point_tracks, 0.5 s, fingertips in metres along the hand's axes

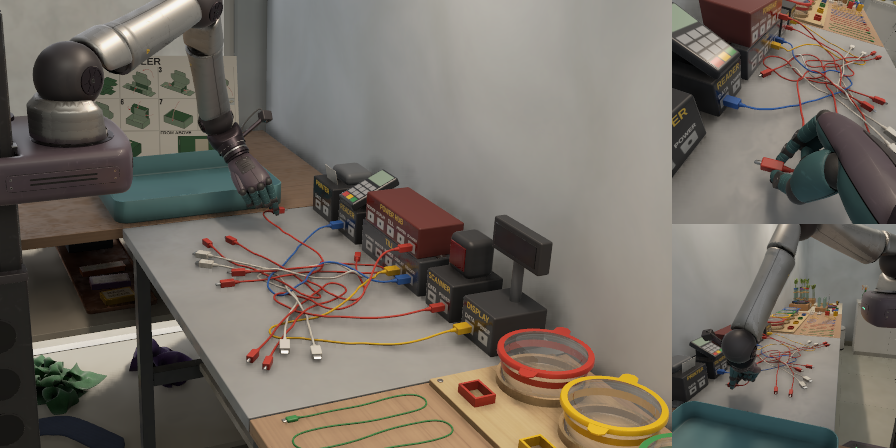R -139 -35 2177, 36 80 47, 37 34 -86, 1, tips 15 35 124, 16 57 125, 6 45 63, -10 43 56, -22 42 51. Base. Camera 799, 4 -93 -36
0: (251.2, 162.4, 2.121)
1: (271.1, 205.7, 2.187)
2: (274.1, 208.9, 2.168)
3 thumb: (0.015, 0.035, 0.124)
4 index: (0.016, 0.057, 0.125)
5 middle: (0.006, 0.045, 0.063)
6 ring: (-0.010, 0.043, 0.056)
7 little: (-0.022, 0.042, 0.051)
base: (0.000, 0.000, 0.000)

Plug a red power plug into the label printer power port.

0: (250.3, 161.9, 2.119)
1: (270.5, 205.2, 2.185)
2: (273.3, 208.2, 2.168)
3 thumb: (0.018, 0.050, 0.119)
4 index: (0.018, 0.041, 0.119)
6 ring: (-0.011, 0.043, 0.056)
base: (0.022, 0.000, 0.000)
